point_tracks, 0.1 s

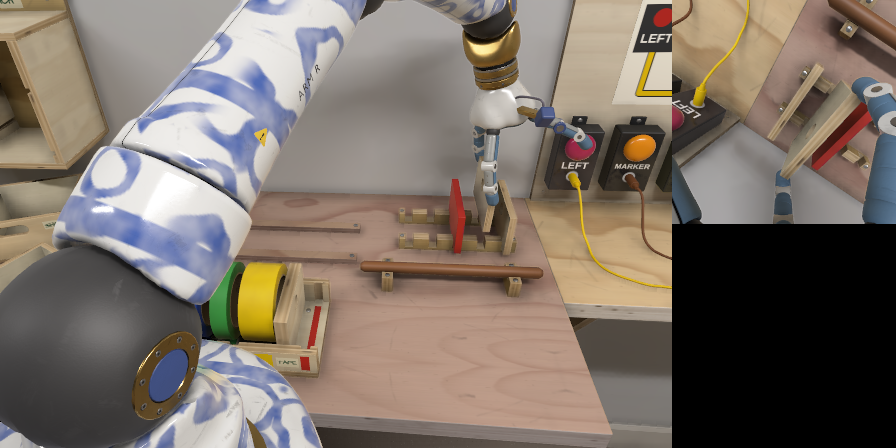R 277 -86 789, 31 79 53, -95 19 26, 142, tips 0 -112 126, 66 37 147, -67 37 147. Base. Camera 527, -4 -82 -58
0: (499.1, 99.1, 0.725)
1: (563.4, 157.0, 0.767)
2: (457.7, 179.8, 0.810)
3: (0.000, -0.112, 0.126)
4: (0.066, 0.037, 0.147)
5: (-0.067, 0.037, 0.147)
base: (0.000, 0.000, 0.000)

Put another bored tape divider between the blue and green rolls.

0: (503.6, 76.0, 0.682)
1: (571.5, 138.9, 0.724)
2: (459.3, 163.8, 0.766)
3: (0.000, -0.111, 0.127)
4: (0.052, 0.034, 0.150)
5: (-0.053, 0.035, 0.150)
